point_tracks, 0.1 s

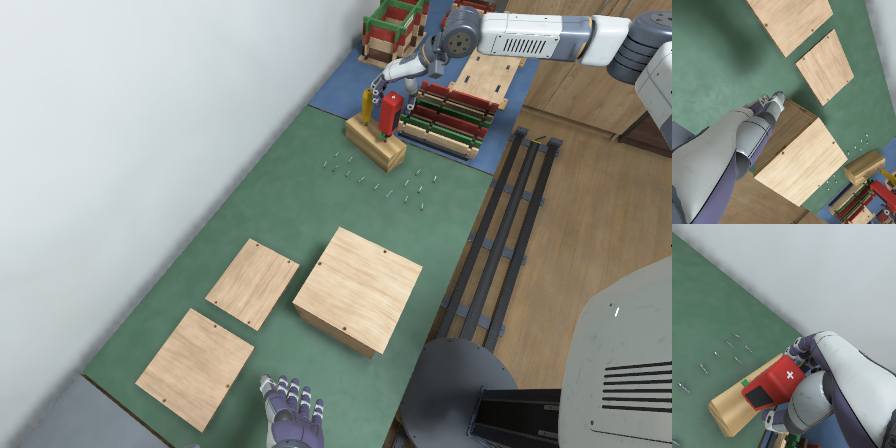R 145 -306 812, -2 53 85, -92 -35 19, 63, tips 16 8 124, 21 86 125, 4 86 125, -13 86 122, -27 89 109. L -36 197 469, 34 -68 65, 35 -54 -76, 31, tips 56 -103 74, 27 -145 95, 4 -154 102, -18 -145 97, -40 -123 85. Base. Camera 773, -3 -47 -88
0: (400.7, 59.0, 0.710)
1: (407.1, 108.7, 0.804)
2: (376.2, 99.8, 0.820)
3: (0.016, 0.008, 0.124)
4: (0.021, 0.086, 0.125)
5: (0.004, 0.086, 0.125)
6: (-0.013, 0.086, 0.122)
7: (-0.027, 0.089, 0.109)
10: (272.7, 447.4, 0.392)
11: (316.1, 351.4, 0.450)
12: (306.0, 359.1, 0.489)
13: (0.056, -0.103, 0.074)
14: (0.027, -0.145, 0.095)
15: (0.004, -0.154, 0.102)
16: (-0.018, -0.145, 0.097)
17: (-0.040, -0.123, 0.085)
base: (0.000, 0.000, 0.000)

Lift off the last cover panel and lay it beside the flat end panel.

0: (403.8, 38.9, 0.667)
1: (410.2, 94.1, 0.760)
2: (377.5, 84.8, 0.777)
7: (-0.027, 0.088, 0.110)
10: (272.7, 447.6, 0.392)
11: (316.1, 351.6, 0.450)
12: (306.0, 359.2, 0.489)
13: (0.056, -0.103, 0.075)
14: (0.027, -0.145, 0.096)
15: (0.004, -0.153, 0.103)
17: (-0.040, -0.124, 0.084)
